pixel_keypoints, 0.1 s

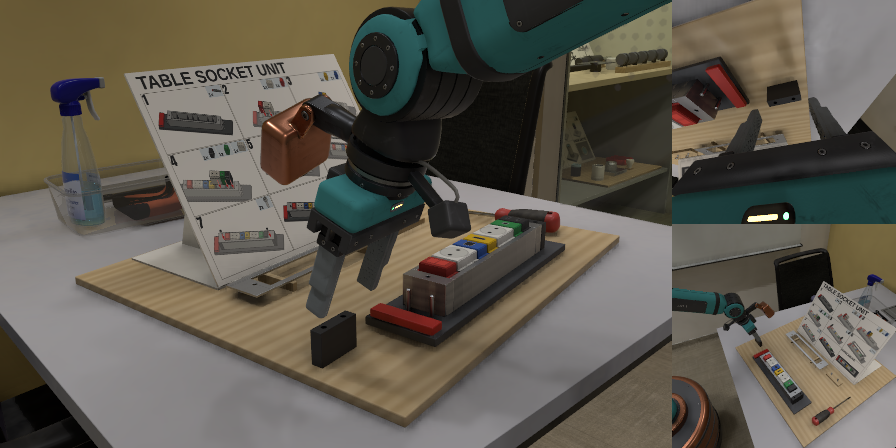R 9 61 614, -24 83 50, -64 26 -73, 66. Camera 335, -3 -95 -30

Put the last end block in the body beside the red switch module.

R542434501534575500479618499
